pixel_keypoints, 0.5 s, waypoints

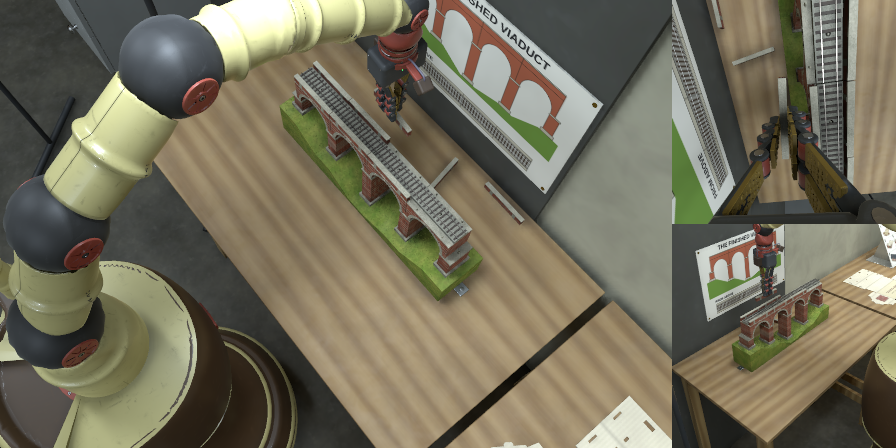R 107 -224 1229, 3 37 93, -84 52 -18, 9. Base. Camera 1298, -3 -38 -93

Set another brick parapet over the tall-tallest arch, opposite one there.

R578324450577372455568381455 B500500500
